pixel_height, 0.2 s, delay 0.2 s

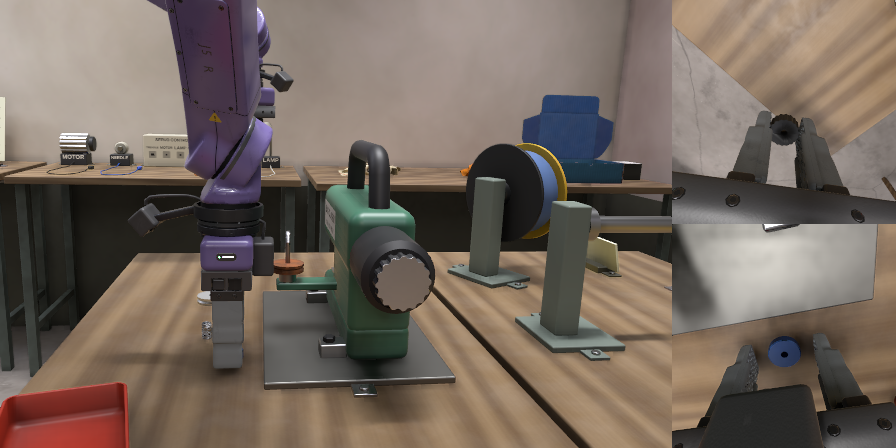R -107 246 577, 0 100 0, 13 0 -99, 54. L -154 86 978, 0 100 0, -75 0 -67, 25. Base. Camera 262, 1 19 98, 100 -3 0

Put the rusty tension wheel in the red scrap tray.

R236277080 L243160176500500500475 B500500500
